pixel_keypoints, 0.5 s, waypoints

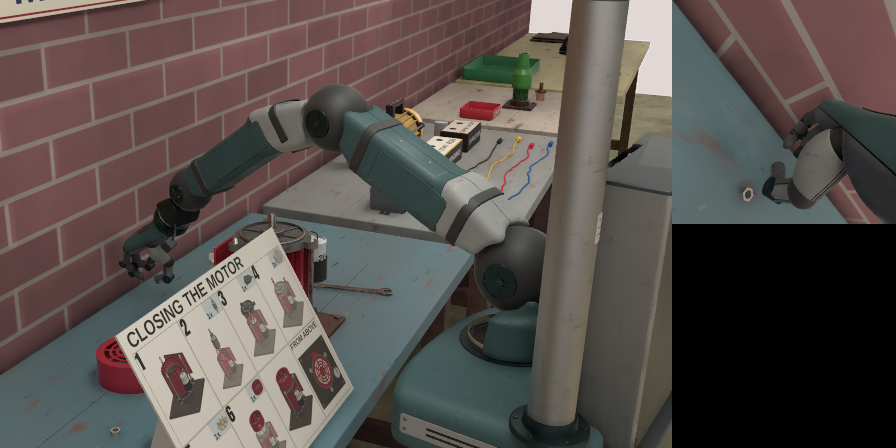R -345 107 1661, 7 85 53, -93 -14 34, 12, tips 18 28 107, 17 66 108, 6 44 75. Base. Camera 720, 2 -94 -34

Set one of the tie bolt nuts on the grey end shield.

R320506497346585499328584499t500500500i500500500m500500500 B500500500
